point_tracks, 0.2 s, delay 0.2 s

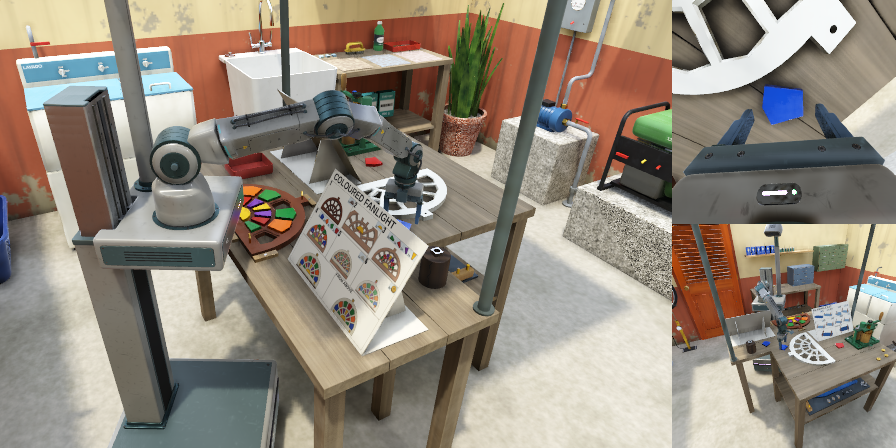R 210 -22 1610, -2 85 52, 95 17 -25, 89. Base. Camera 870, 3 -85 -53
0: (403.9, 182.7, 1.547)
1: (383.9, 213.3, 1.623)
2: (417.4, 219.0, 1.596)
base: (0.000, 0.000, 0.000)

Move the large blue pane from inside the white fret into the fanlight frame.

0: (402.4, 189.8, 1.563)
1: (382.7, 219.8, 1.640)
2: (415.8, 225.6, 1.613)
